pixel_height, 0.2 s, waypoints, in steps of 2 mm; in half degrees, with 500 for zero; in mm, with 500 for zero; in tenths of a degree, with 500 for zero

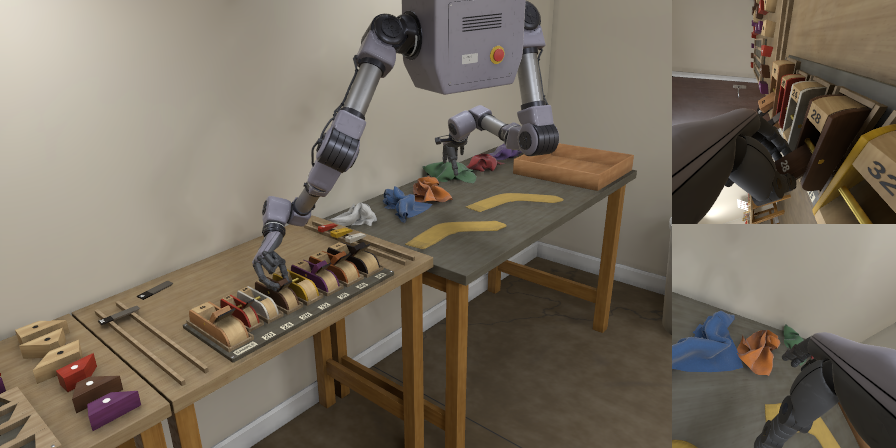R 380 676 2099, 9 99 12, -9 -11 99, 96, tips 15 -12 123, 26 105 124, 5 106 125, -16 106 122, -40 102 103. L -204 768 1442, 48 71 -51, 74 -2 67, 21, tips 12 -27 124, 22 -63 125, 5 -63 125, -12 -43 55, -28 -40 51. Base. Camera 1698, -2 39 92, 100 6 0

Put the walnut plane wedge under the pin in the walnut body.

R451165511t500500500 L278282465500500500486t501486495i499508498m500507497r500500500l500500500 B500500500
